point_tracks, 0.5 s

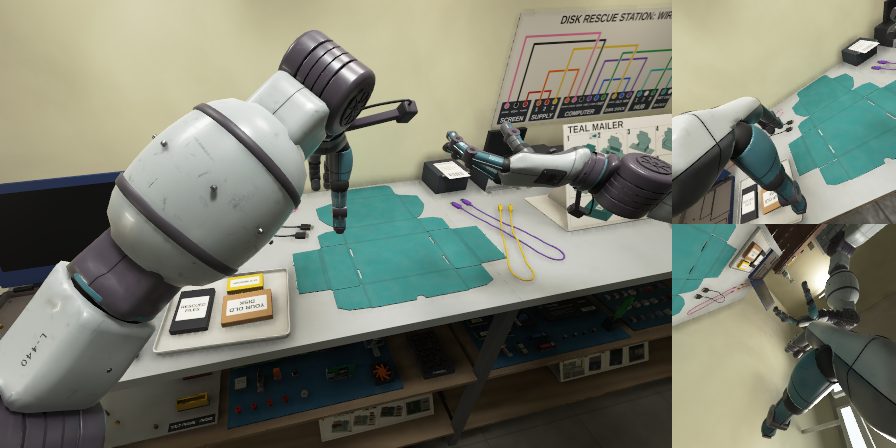R 281 -168 633, -45 -70 55, -89 31 -33, 119, tips 21 -14 152, 30 130 154, 6 130 154. L -10 -42 586, 2 81 58, 21 57 -80, 119, tips 22 14 152, 30 -130 154, 6 -130 154. Base. Camera 586, -2 -81 -58
0: (528.7, 174.8, 0.567)
1: (506.2, 128.5, 0.656)
2: (452.7, 144.6, 0.610)
3: (0.021, -0.014, 0.152)
4: (0.030, 0.130, 0.154)
5: (0.006, 0.130, 0.154)
10: (327.4, 134.3, 0.516)
11: (337.9, 221.3, 0.531)
12: (322.6, 181.2, 0.641)
13: (0.022, 0.014, 0.152)
14: (0.030, -0.130, 0.154)
15: (0.006, -0.130, 0.154)
base: (0.000, 0.000, 0.000)

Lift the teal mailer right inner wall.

0: (523.4, 174.7, 0.577)
1: (504.9, 187.8, 0.711)
2: (453.5, 160.7, 0.676)
5: (0.006, 0.130, 0.155)
10: (327.4, 134.2, 0.516)
11: (338.0, 221.3, 0.531)
12: (322.7, 181.2, 0.641)
